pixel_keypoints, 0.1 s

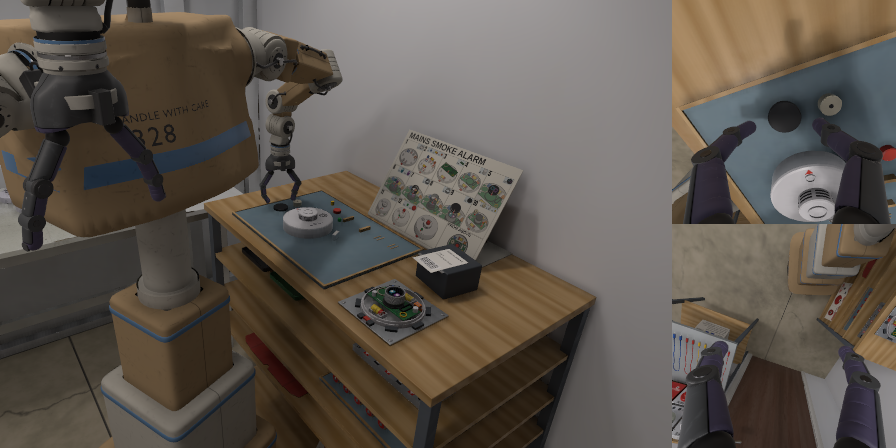R -252 -14 542, -5 89 45, 55 -35 76, 126, tips 0 -74 146, 0 74 147. L -178 -85 1612, -5 89 44, 93 -12 34, 66, tips 0 42 146, 0 -41 146. Base. Camera 707, 5 -89 -45

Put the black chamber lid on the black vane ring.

R247313500i500500500 L444407500456458499433461502t500499500i500501500 B500500500
